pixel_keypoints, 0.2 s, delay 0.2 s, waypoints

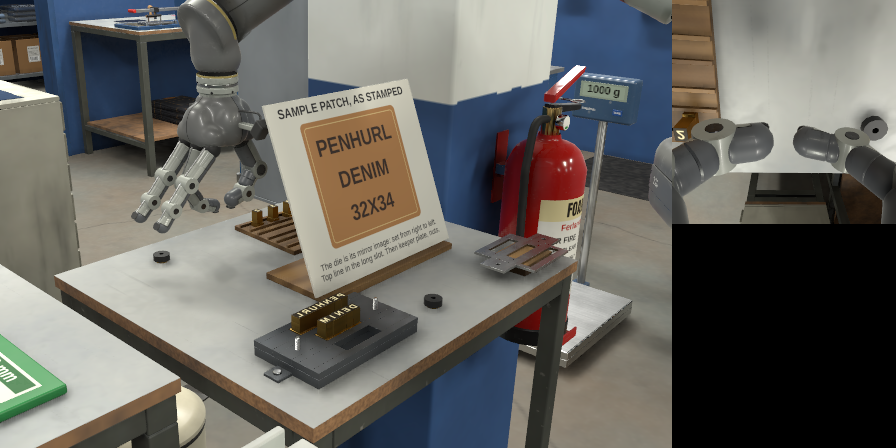R -174 -25 1126, -2 94 35, -70 24 -67, 12, tips 0 -19 158, 30 125 157, 0 16 160, -30 123 159. Base. Camera 446, 1 -94 -35

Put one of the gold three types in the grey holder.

R424333563432438563415444560t500500500i500500500m500500501r500502499 B501500499
